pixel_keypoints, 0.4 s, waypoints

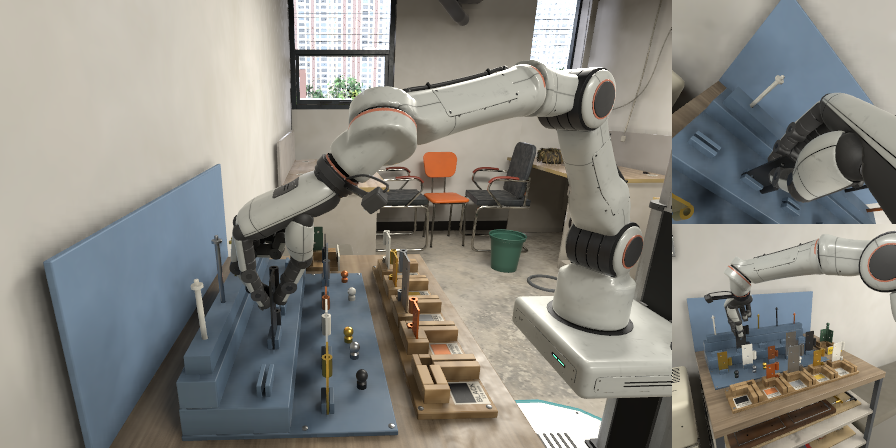R -98 104 600, -10 89 45, -99 -7 -7, 0, tips 21 54 177, 34 75 178, 9 76 178, -14 58 93, -31 55 84. Base. Camera 359, 0 -96 -29

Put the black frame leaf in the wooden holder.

R437491498441596498430596499t502523491i497488495m499490494r500500494l502502494 B500500500
